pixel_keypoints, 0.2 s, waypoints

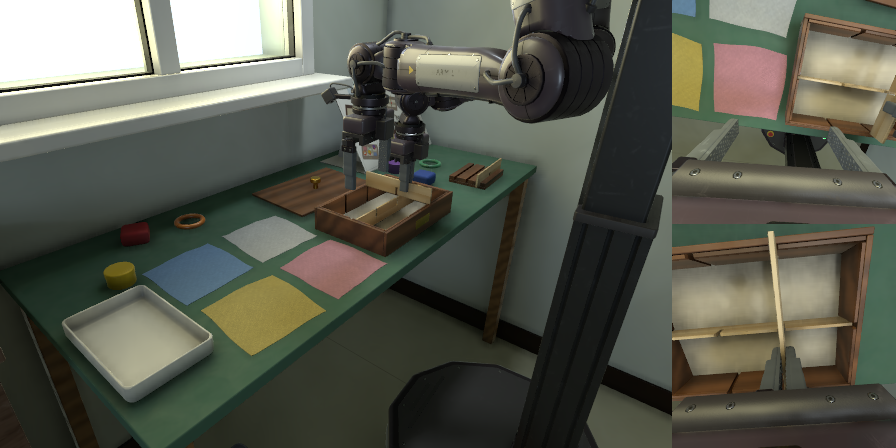R 170 -93 1066, 1 89 45, 65 -35 68, 4. L 63 -99 868, 0 89 45, 59 -36 72, 110. Base. Camera 482, 0 -89 -45

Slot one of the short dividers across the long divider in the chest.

R572373502567447505570444500 L532333500 B500500500
